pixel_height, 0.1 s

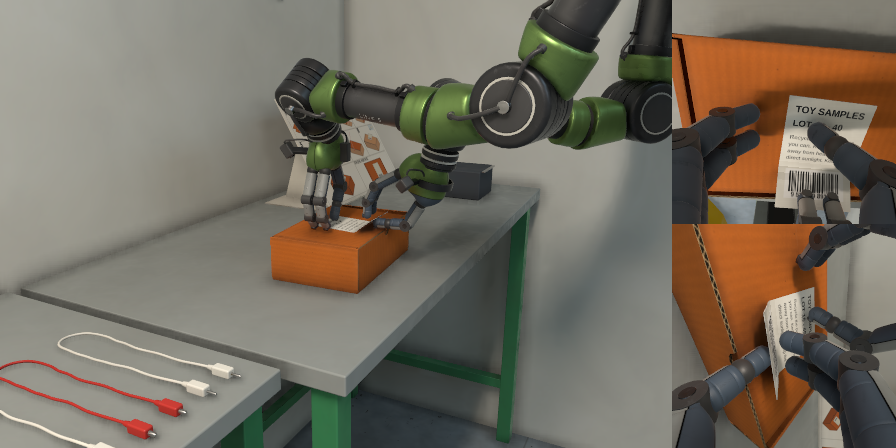R 66 284 1051, -69 61 38, -54 -79 29, 7, tips 0 -17 144, 12 5 146, -12 8 146. L -17 288 1051, 0 100 3, 44 -2 90, 38, tips 0 28 146, 12 -28 148, -12 -27 147. Base. Camera 387, 0 28 96, 100 1 0

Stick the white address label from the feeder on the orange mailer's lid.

R376213102500500500493t500505499i500498498m500496499 L316220100495500502501t500500500i500500500m500500499 B500500500
